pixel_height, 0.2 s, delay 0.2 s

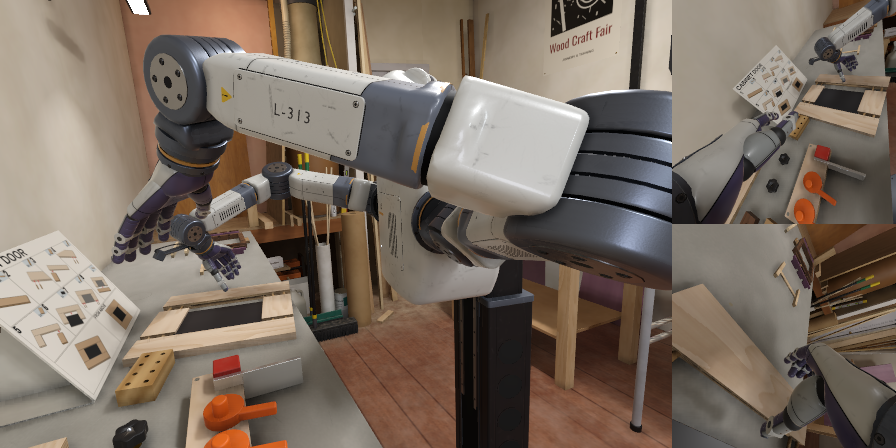R -355 329 975, 38 92 7, -18 0 98, 82, tips 15 -7 124, 19 101 125, 4 79 122, -13 87 121, -27 92 108. L -180 104 425, 11 97 23, 90 0 -43, 36, tips 68 -88 86, 32 -134 106, 5 -144 112, -22 -135 107, -47 -114 93. Base. Camera 386, -1 18 98, 100 8 0

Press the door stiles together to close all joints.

R226280058500500500490t500495499i496504499m502464453r503452449l506446455 L202253282500500500499t500499500i500501501r500500500l500501500 B500500500
